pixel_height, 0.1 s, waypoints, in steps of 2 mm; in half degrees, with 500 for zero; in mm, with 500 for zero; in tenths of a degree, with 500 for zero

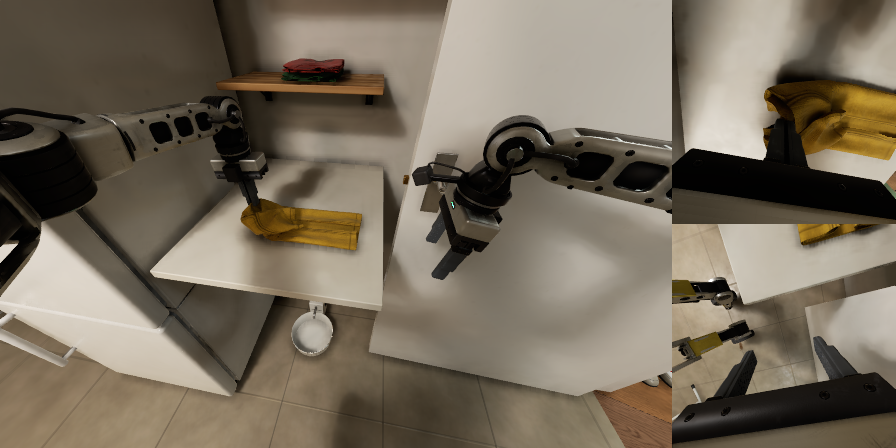R 187 310 282, -17 99 3, 19 0 98, 80. L -216 329 484, 7 100 -1, 99 -7 -14, 2. Base. Camera 1266, 0 65 76, 100 0 0

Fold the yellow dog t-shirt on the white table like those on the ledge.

R435252478500500500500 L247202463500500501501 B500500500
